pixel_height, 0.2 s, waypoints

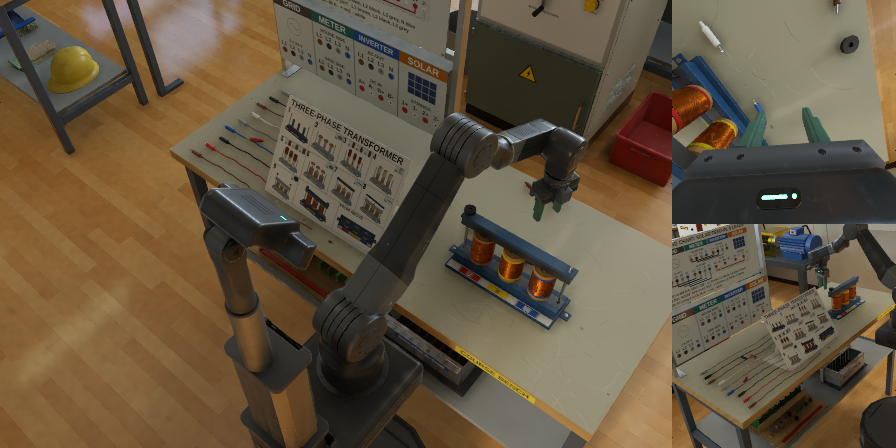R 473 1308 1093, 0 100 0, 89 0 45, 52. Base. Camera 1437, -4 77 63, 100 5 0

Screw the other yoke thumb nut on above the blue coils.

R546211129500500500500 B502463500
